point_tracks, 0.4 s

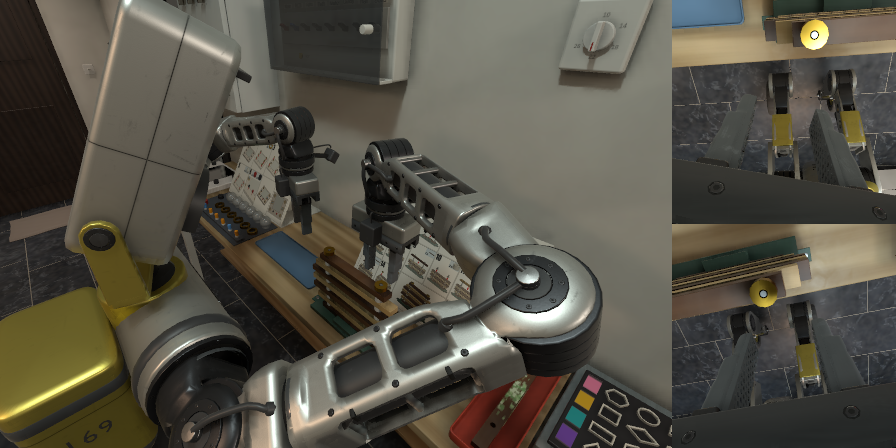R 82 82 603, 1 85 53, 67 38 -63, 44. L -73 -3 717, 2 85 52, 41 47 -78, 44. Base. Camera 1425, -1 -85 -52
0: (384.5, 210.9, 0.540)
1: (367.2, 259.9, 0.623)
2: (393.8, 276.4, 0.583)
10: (296.8, 169.8, 0.654)
11: (306.4, 228.6, 0.692)
12: (296.7, 215.0, 0.742)
base: (0.000, 0.000, 0.000)

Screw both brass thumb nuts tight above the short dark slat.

0: (381.4, 212.7, 0.479)
1: (360.0, 269.3, 0.558)
2: (394.8, 283.3, 0.527)
10: (282.1, 164.1, 0.645)
11: (292.8, 224.0, 0.683)
12: (282.7, 210.8, 0.732)
